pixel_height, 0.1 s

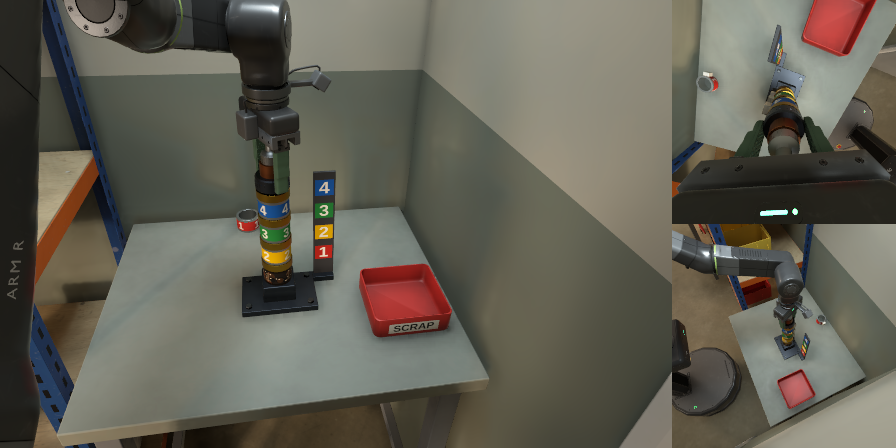R -94 345 639, 0 100 0, 55 0 -83, 55. Base. Camera 605, 1 56 83, 100 -3 0

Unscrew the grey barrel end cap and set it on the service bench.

R271176259500441500490 B500500500
